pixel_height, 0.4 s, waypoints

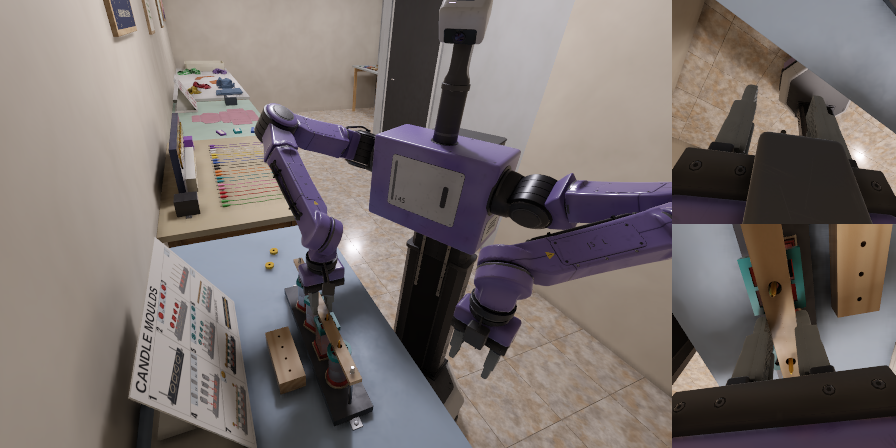R -19 586 578, 0 100 0, -93 0 -37, 25. L 267 530 396, 0 100 0, -73 0 69, 51. Base. Camera 718, 1 52 85, 100 -3 0

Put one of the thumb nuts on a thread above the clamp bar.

R320303137499500499510 L470358187 B500500500
